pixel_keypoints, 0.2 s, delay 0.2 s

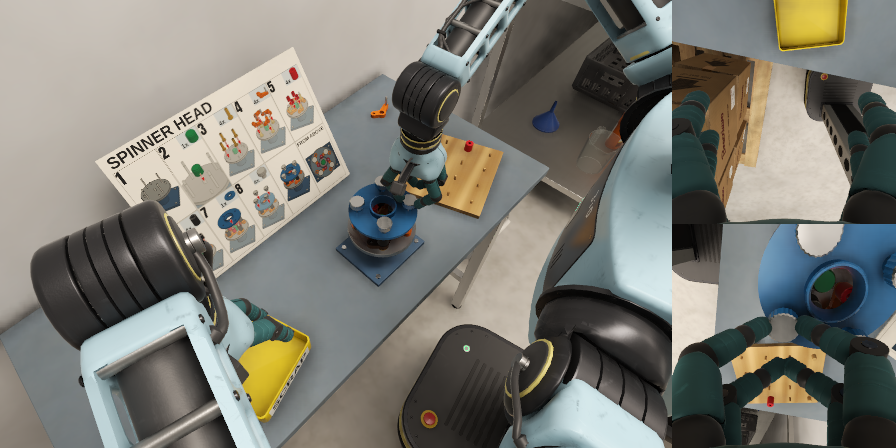R 136 -57 729, 9 50 86, -89 -36 30, 16, tips 18 -17 130, 19 16 130, -19 4 126, -19 -5 126. L -107 152 416, 5 56 83, 57 -69 44, 112, tips 19 66 131, 19 -66 131, -19 -66 131, -19 66 131. Base. Camera 739, -5 -56 -82

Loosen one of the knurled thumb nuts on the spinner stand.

R576382501568446513560455488t500537475i500450454m500464465r500536466 L352662501435646501345814500 B500500500
